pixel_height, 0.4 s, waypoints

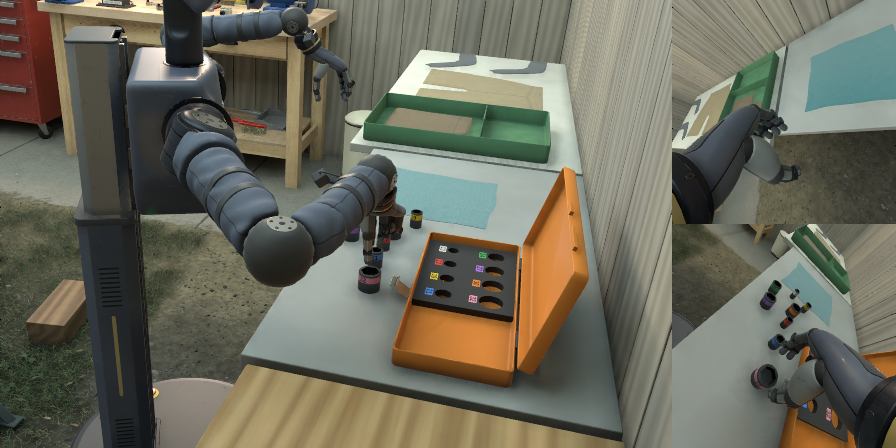R 102 636 1204, 0 100 0, 26 0 97, 56, tips 15 12 124, 24 83 125, 6 82 125, -10 40 66, -22 39 60. L 15 521 1861, 1 100 0, -97 0 -24, 60, tips 15 -9 124, 21 -84 126, 4 -85 125, -12 -85 122, -28 -87 109. Base. Camera 726, 2 44 90, 100 -5 0

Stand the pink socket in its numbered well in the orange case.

R370258067500500500501t500499500i500500499m500500500r500500500l500500499 L331095205500500500501t500500500i500500500m500501500r500500500l500500501 B500500500
